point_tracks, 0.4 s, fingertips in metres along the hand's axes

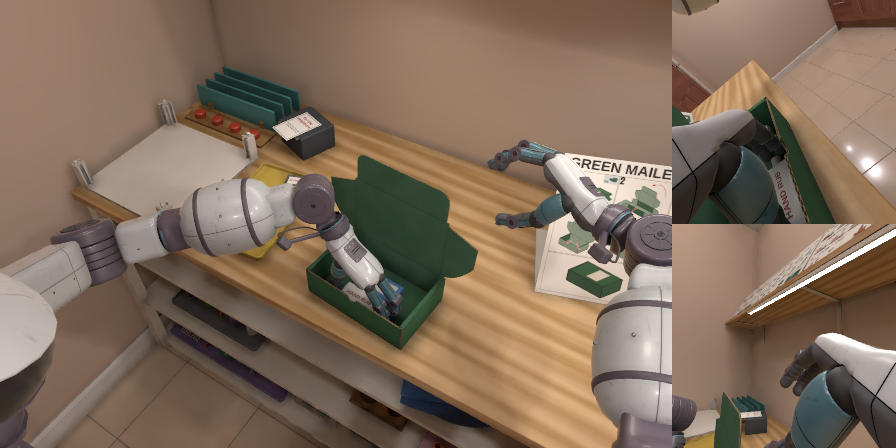R 287 -57 936, -66 9 74, -5 -100 7, 74, tips 21 11 153, 30 105 155, 6 105 155. L 53 159 1157, 8 66 74, -78 -42 46, 114, tips 21 9 153, 30 -125 154, 6 -125 155. Base. Camera 1770, -4 -69 -72
0: (571.6, 179.6, 0.847)
1: (504.6, 217.2, 0.933)
2: (500.5, 162.8, 0.940)
3 thumb: (0.021, 0.011, 0.153)
4 index: (0.030, 0.105, 0.155)
5 middle: (0.006, 0.105, 0.155)
10: (357.0, 263.9, 1.067)
11: (335.4, 283.4, 1.188)
12: (386.2, 314.1, 1.126)
13 thumb: (0.021, 0.009, 0.153)
14 index: (0.030, -0.125, 0.154)
15 middle: (0.006, -0.125, 0.155)
base: (0.000, 0.000, 0.000)

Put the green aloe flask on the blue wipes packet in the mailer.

4 index: (0.030, 0.106, 0.155)
10: (353.4, 232.6, 1.008)
11: (331.0, 256.4, 1.128)
12: (384.5, 287.4, 1.066)
15 middle: (0.006, -0.126, 0.154)
